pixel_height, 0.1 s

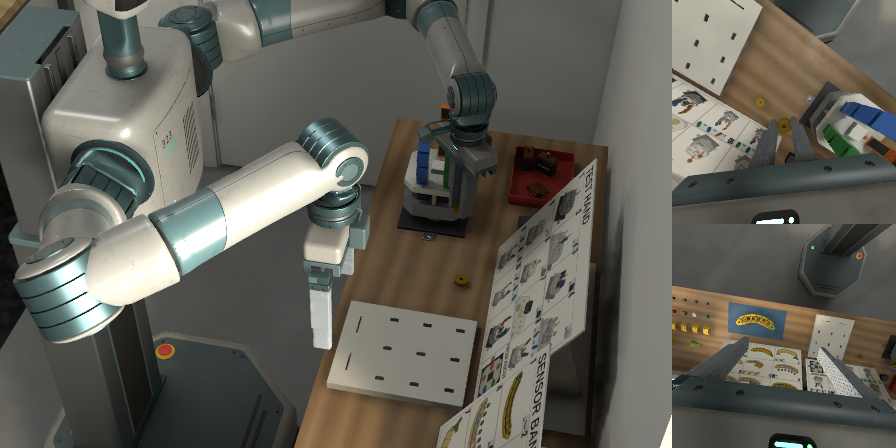R -13 1021 935, 0 100 0, 22 0 98, 128. L 224 1293 1428, 0 100 0, -47 0 88, 24. Base. Camera 1435, -1 68 73, 100 1 0

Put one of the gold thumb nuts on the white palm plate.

R333301414500500500500 L479182153500499500476
